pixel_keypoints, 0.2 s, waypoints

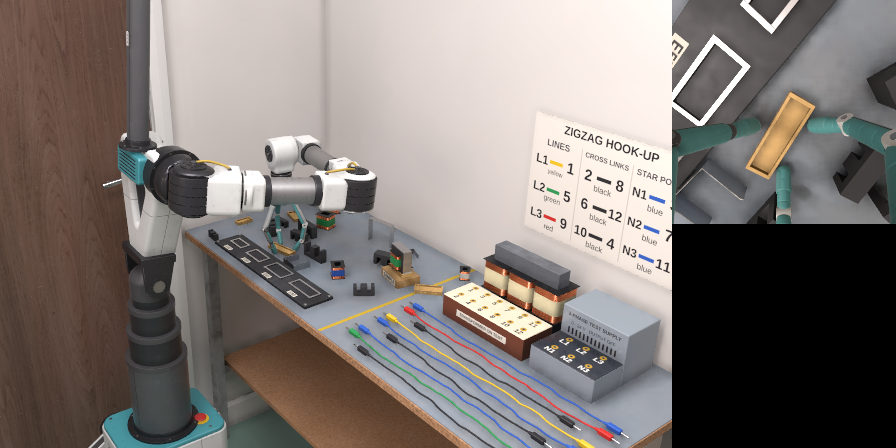R -152 65 2311, 0 91 42, 68 -31 67, 53, tips 0 -33 200, 29 16 199, -28 16 200. Base. Camera 1837, 0 -91 -42

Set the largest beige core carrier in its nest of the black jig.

R446475500439537501455527499t500502500i499499500m501499500
